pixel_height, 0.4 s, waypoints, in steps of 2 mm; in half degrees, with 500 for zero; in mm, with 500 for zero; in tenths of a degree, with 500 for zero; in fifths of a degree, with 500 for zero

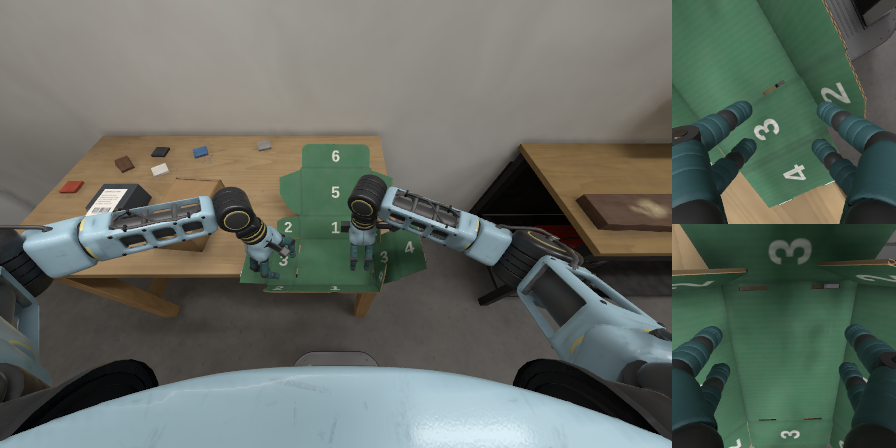R 67 569 299, 1 100 -1, -2 -1 -100, 99, tips 18 -58 131, 19 57 131, -19 58 131, -19 -58 131. L -152 559 252, 20 98 -5, -53 7 -85, 51, tips 18 34 131, 19 -33 131, -19 -33 131, -19 33 131. Base. Head 0 56. Camera 1494, 0 83 56, 100 0 0

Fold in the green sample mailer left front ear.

R356257428501499501501t500500500i500500500m500499500r500500500 L264281463488440490505t500502500i500497501m500497500r500502500 B500500500 E500499
